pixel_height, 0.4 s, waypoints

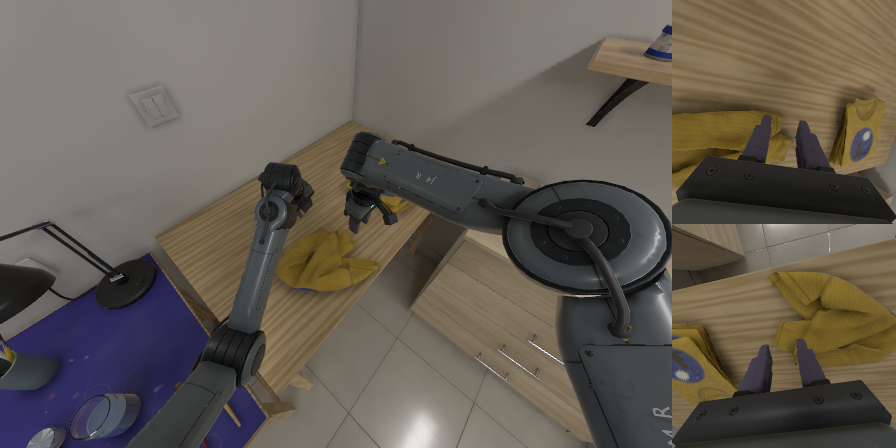R 67 514 404, -3 99 10, -67 6 -74, 36. L -102 518 469, 8 91 42, 64 -37 67, 36. Base. Head 2 52. Camera 675, 0 79 62, 100 0 0

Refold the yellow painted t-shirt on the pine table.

R358223161 L315206132486516508500 B500500500 E499500
